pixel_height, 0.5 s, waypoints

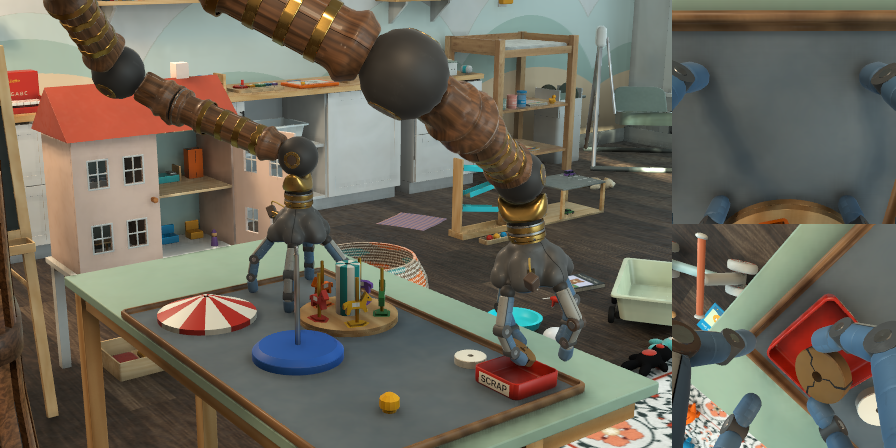R 332 598 1459, 17 99 -3, -56 12 82, 78, tips 0 -49 178, 49 -1 179, -2 49 179, -47 0 178. L -81 654 1911, -1 100 1, 18 -1 98, 180, tips 0 100 179, 100 0 179, 0 -100 179, -100 0 179. Camera 679, 0 26 97, 100 1 0

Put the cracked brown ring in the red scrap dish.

R540363047501500499498t500499500i499501499m502497499r500500500 L298287025500500500499t500500500i500500500m500500501r501500500
